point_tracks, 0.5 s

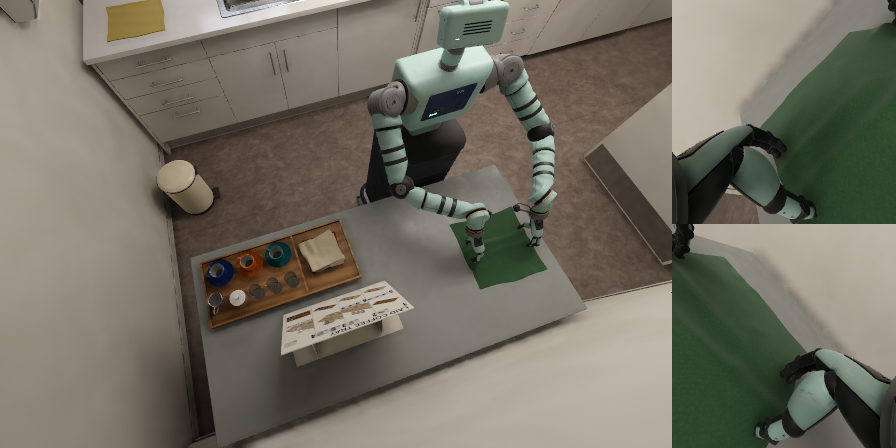R 554 110 1252, 0 35 94, 29 89 -34, 59, tips 12 3 105, 18 74 105, 4 75 105. L 787 50 1275, -1 34 94, -30 -90 33, 67, tips 13 1 104, 17 -79 105, 4 -79 106. Base. Camera 2066, -2 -40 -92
0: (483.5, 241.1, 1.140)
1: (465.9, 241.0, 1.265)
2: (474.4, 258.8, 1.239)
3: (0.012, 0.003, 0.105)
4: (0.018, 0.074, 0.105)
5: (0.004, 0.075, 0.105)
10: (542.1, 225.4, 1.162)
11: (518.4, 225.6, 1.289)
12: (528.7, 244.6, 1.261)
13: (0.013, 0.001, 0.104)
14: (0.017, -0.079, 0.105)
15: (0.004, -0.079, 0.106)
base: (0.000, 0.000, 0.000)

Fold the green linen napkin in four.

0: (483.3, 241.4, 1.140)
1: (467.0, 243.9, 1.263)
2: (473.9, 257.9, 1.240)
3: (0.013, 0.011, 0.105)
4: (0.018, 0.066, 0.105)
5: (0.004, 0.066, 0.105)
10: (540.5, 224.2, 1.164)
11: (519.2, 228.8, 1.286)
12: (526.5, 241.5, 1.264)
13: (0.013, -0.012, 0.105)
14: (0.017, -0.067, 0.105)
15: (0.004, -0.066, 0.105)
